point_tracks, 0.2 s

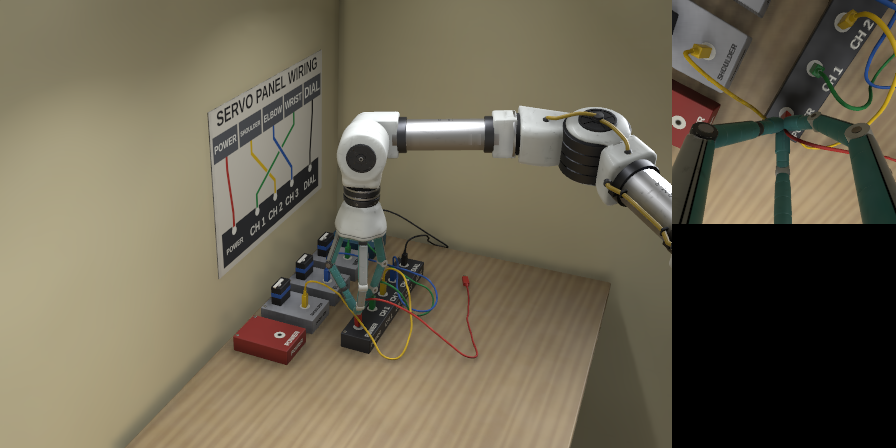R 38 142 1375, -2 89 46, 92 20 -35, 0, tips 0 -6 200, 6 2 199, -7 2 199. Base. Camera 1587, 1 -89 -46
0: (358.9, 244.2, 1.320)
1: (351.4, 303.4, 1.379)
2: (362.1, 306.1, 1.372)
3: (0.000, -0.006, 0.200)
4: (0.006, 0.002, 0.199)
5: (-0.007, 0.002, 0.199)
base: (0.000, 0.000, 0.000)

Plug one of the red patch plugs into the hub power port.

0: (359.1, 248.0, 1.325)
1: (352.1, 306.9, 1.384)
2: (362.7, 309.5, 1.376)
3: (0.000, -0.001, 0.199)
4: (-0.005, -0.002, 0.195)
5: (0.005, -0.001, 0.196)
